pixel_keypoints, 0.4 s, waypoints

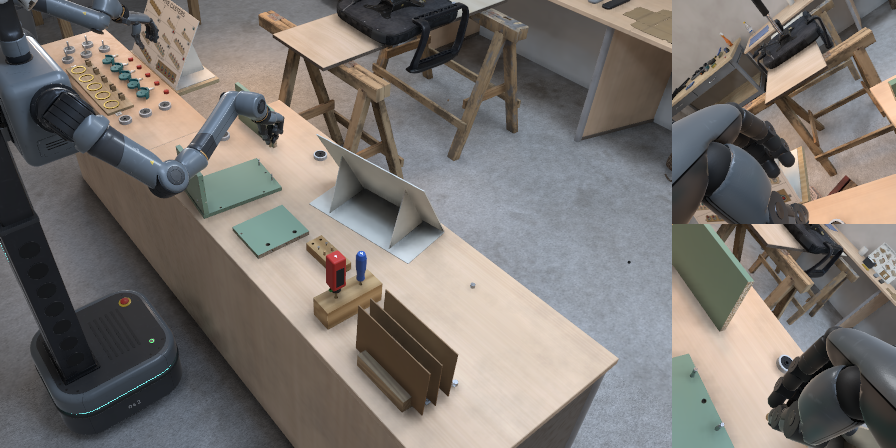R -218 -276 2180, -2 74 67, 49 -58 65, 0, tips 17 40 123, 24 54 125, 6 53 124, -14 43 56. L -675 -652 2391, 6 68 73, -60 61 -51, 36, tips 17 -21 124, 26 -73 125, 6 -73 124, -15 -74 121. Base. Camera 1466, 1 -74 -67

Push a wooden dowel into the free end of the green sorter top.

R425338544425385542429380542t501506498i500496499m500498499r500500500 L303182500306233500318222500
